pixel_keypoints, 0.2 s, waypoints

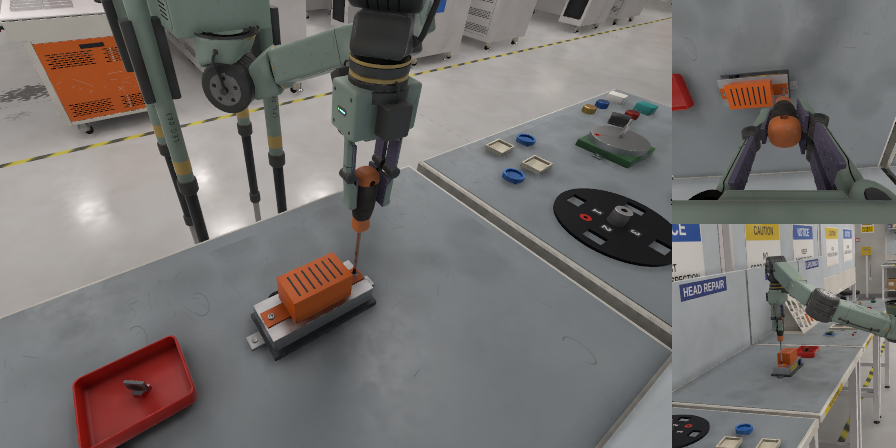R 39 -45 469, -4 74 67, 88 -30 38, 31. Base. Camera 499, 4 -74 -67

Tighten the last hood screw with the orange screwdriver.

R539325504521453521535452486 B500500500
